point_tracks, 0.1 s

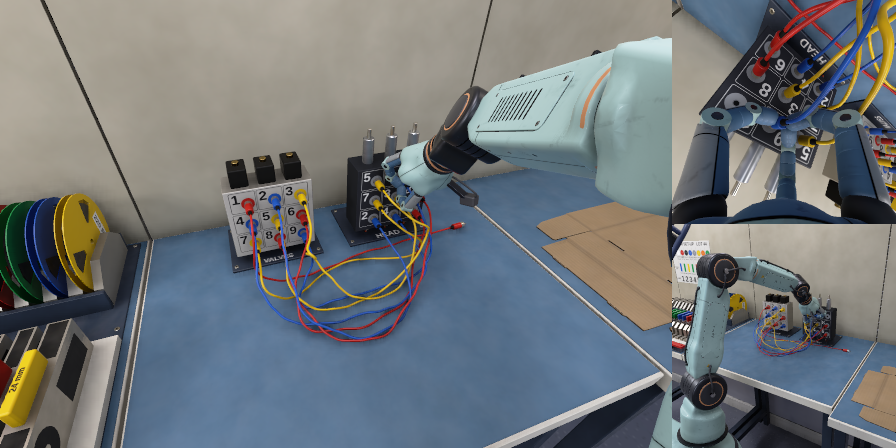R 128 -75 654, -21 19 96, -90 33 -27, 7, tips 0 -16 135, 8 6 130, -3 8 131. Base. Head -18 38. Camera 488, 0 -79 -62
0: (429.4, 163.1, 0.539)
1: (405.6, 182.9, 0.658)
2: (393.8, 187.1, 0.651)
3: (0.000, -0.016, 0.135)
4: (0.008, 0.006, 0.130)
5: (-0.003, 0.008, 0.131)
base: (0.000, 0.000, 0.000)
head: (-0.314, 0.664)

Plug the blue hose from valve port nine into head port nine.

0: (424.8, 161.0, 0.545)
1: (403.7, 180.2, 0.665)
2: (388.4, 185.6, 0.656)
3: (0.000, 0.011, 0.112)
4: (-0.016, -0.010, 0.104)
5: (0.018, -0.010, 0.104)
